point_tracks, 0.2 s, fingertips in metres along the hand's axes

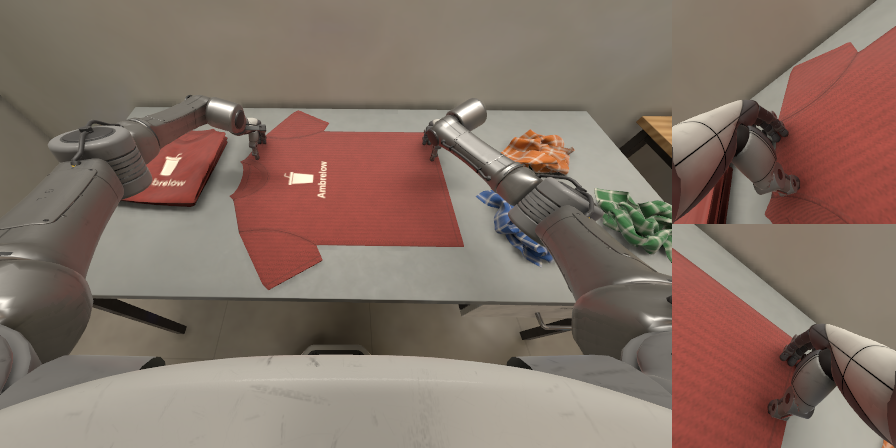R 334 -268 901, 1 53 85, 1 -85 53, 65, tips 12 10 134, 25 91 135, 6 91 135, -11 92 131. L -274 -273 904, 1 53 85, -1 85 -53, 64, tips 12 -11 134, 25 -91 136, 6 -91 136, -11 -92 131. Base. Head 0 57. Camera 1434, 0 -54 -84
0: (439.8, 118.8, 0.800)
1: (430.5, 156.7, 0.879)
2: (426.1, 140.3, 0.924)
3 thumb: (0.012, 0.010, 0.134)
4 index: (0.025, 0.091, 0.135)
5 middle: (0.006, 0.091, 0.135)
6 ring: (-0.011, 0.092, 0.131)
10: (249.0, 117.5, 0.803)
11: (256.9, 155.4, 0.882)
12: (260.8, 139.3, 0.927)
13 thumb: (0.012, -0.011, 0.134)
14 index: (0.025, -0.091, 0.136)
15 middle: (0.006, -0.091, 0.136)
16 ring: (-0.011, -0.092, 0.131)
base: (0.000, 0.000, 0.000)
head: (0.000, 1.001)

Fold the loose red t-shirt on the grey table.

0: (439.6, 119.6, 0.802)
1: (430.3, 157.3, 0.882)
2: (425.9, 141.1, 0.926)
10: (249.5, 118.1, 0.805)
11: (257.2, 156.0, 0.883)
12: (261.3, 139.9, 0.929)
13 thumb: (0.012, -0.010, 0.134)
14 index: (0.025, -0.093, 0.135)
15 middle: (0.006, -0.092, 0.135)
